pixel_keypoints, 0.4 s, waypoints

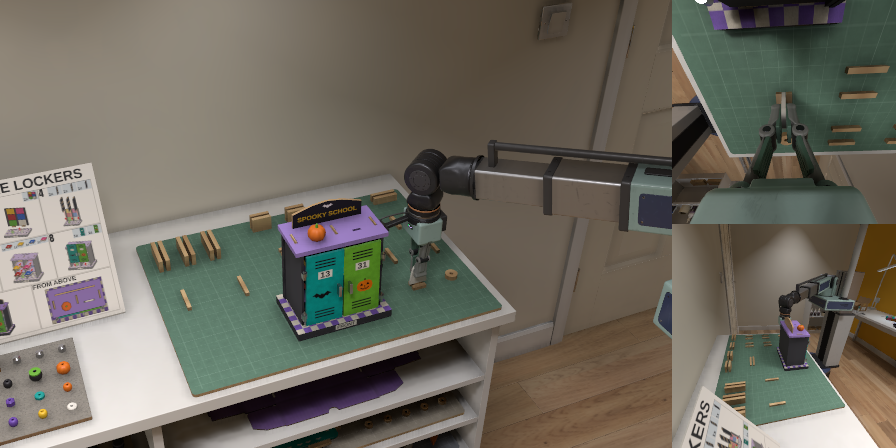R 168 90 1710, -1 83 56, -39 -52 76, 4. Base. Camera 1095, 1 -82 -57

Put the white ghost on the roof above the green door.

R572402430570486434566479432
